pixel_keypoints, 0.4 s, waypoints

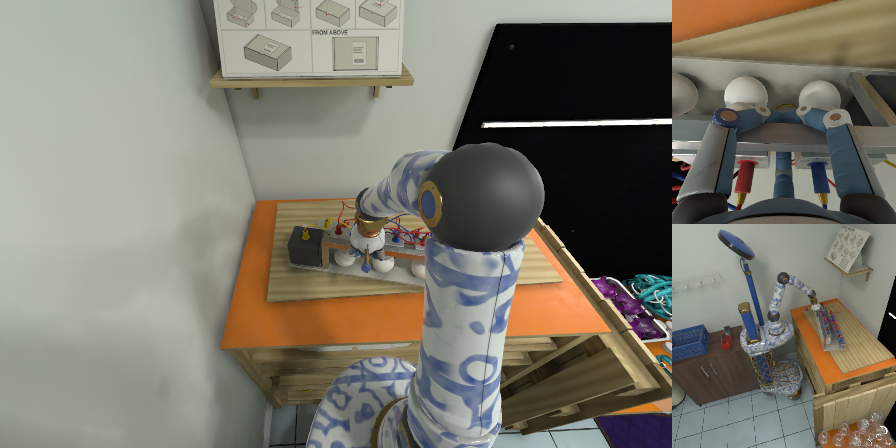R 84 84 779, 3 50 87, -80 -51 31, 0, tips 0 -6 133, 5 2 134, -5 3 134. Base. Head -3 46. Camera 1597, 0 -70 -72

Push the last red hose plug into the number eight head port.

R534505495539542488522528503t500524474i468482456m531483456 B500500500 E500501
